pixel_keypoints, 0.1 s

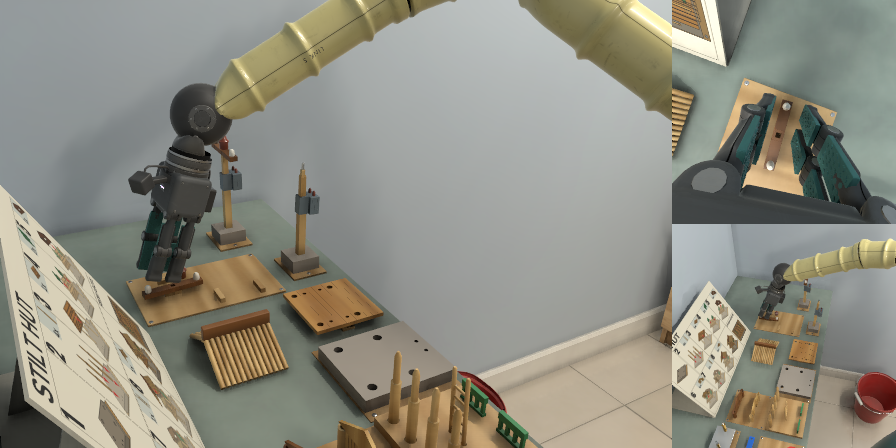R -260 60 957, -31 93 22, -54 -36 76, 30. Camera 519, 2 -91 -42

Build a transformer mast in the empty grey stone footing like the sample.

R347459505332583505321561505
